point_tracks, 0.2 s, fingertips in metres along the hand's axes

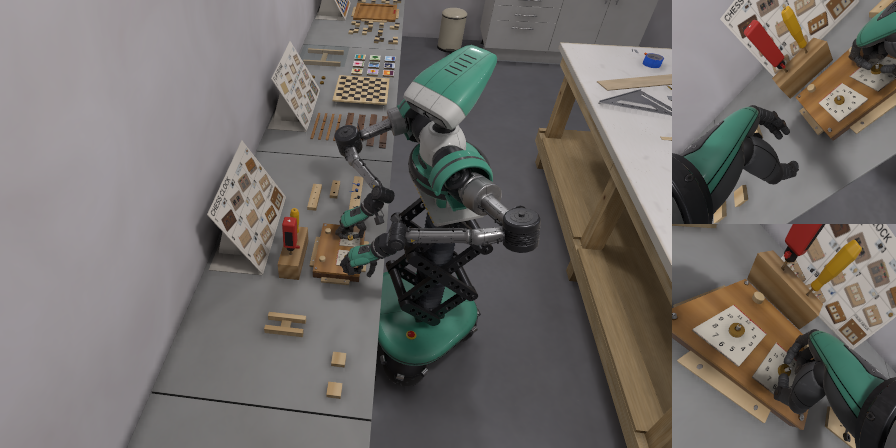R 52 54 1779, -1 73 68, -100 1 -2, 7, tips 16 32 106, 18 63 107, 7 45 63, -10 42 56, -22 42 51. L 74 150 1548, -1 73 68, 97 18 -18, 44, tips 15 -17 124, 24 -77 125, 7 -77 125, -10 -40 66, -21 -39 59. Base. Camera 2155, 1 -73 -68
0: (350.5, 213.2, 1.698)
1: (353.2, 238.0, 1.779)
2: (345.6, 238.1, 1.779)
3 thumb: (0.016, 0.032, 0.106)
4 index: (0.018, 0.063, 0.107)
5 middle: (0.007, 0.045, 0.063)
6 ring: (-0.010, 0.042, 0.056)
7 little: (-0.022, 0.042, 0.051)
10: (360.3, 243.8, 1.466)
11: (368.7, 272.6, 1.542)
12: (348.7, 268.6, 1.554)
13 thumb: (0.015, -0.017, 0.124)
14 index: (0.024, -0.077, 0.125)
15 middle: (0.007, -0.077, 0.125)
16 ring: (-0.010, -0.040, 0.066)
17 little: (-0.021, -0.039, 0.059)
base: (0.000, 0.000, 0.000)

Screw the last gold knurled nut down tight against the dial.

0: (351.5, 213.4, 1.699)
1: (352.7, 239.0, 1.778)
2: (347.8, 237.1, 1.784)
3 thumb: (0.018, 0.035, 0.105)
4 index: (0.019, 0.056, 0.104)
6 ring: (-0.011, 0.042, 0.056)
7 little: (-0.021, 0.041, 0.052)
10: (360.4, 243.7, 1.467)
11: (368.7, 272.5, 1.543)
12: (348.8, 268.5, 1.554)
13 thumb: (0.015, -0.018, 0.124)
14 index: (0.024, -0.076, 0.125)
16 ring: (-0.010, -0.040, 0.065)
17 little: (-0.021, -0.039, 0.060)
